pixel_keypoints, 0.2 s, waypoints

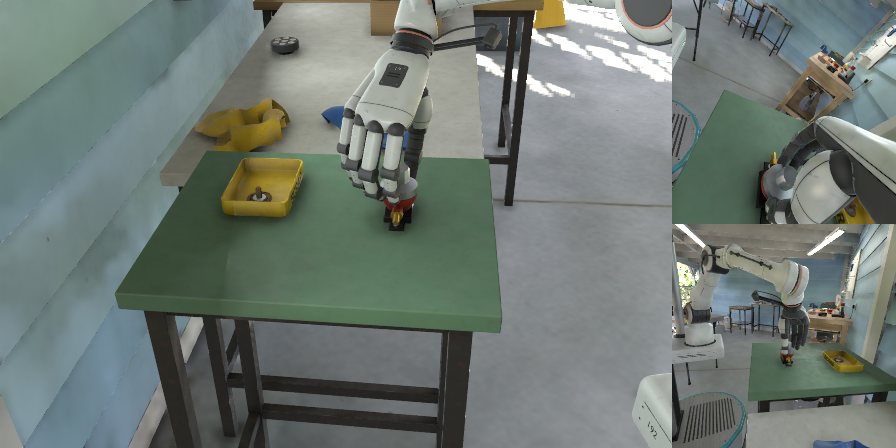R 99 -66 1095, 4 84 54, -51 48 -71, 49, tips 21 31 176, 30 103 178, 5 102 178, -18 99 173, -39 102 155. Camera 1458, -4 -84 -54

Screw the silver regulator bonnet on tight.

R563329499572426492551446506t504534491i500480496m501488497r500497500l500498500
